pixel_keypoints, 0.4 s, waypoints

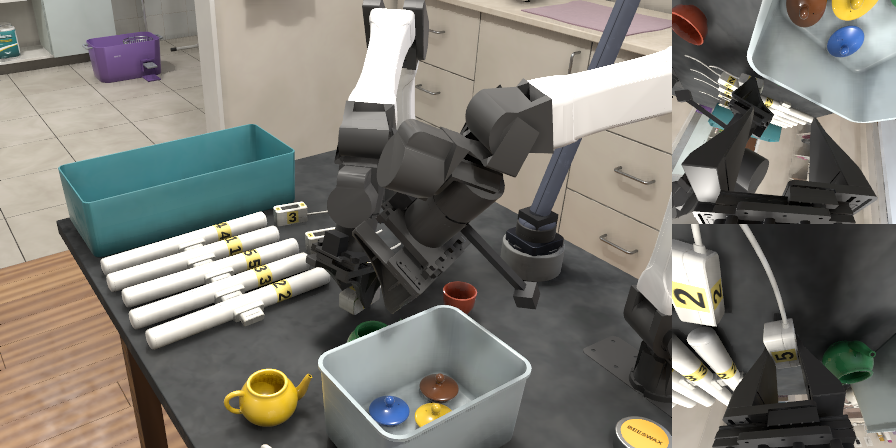R 36 108 1035, -18 94 30, 74 33 -59, 29. L 91 78 839, -44 49 75, -60 46 -65, 75. Camera 629, 0 -87 -49

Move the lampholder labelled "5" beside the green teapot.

R538509509514613505532628511 L631525500552626500594565500
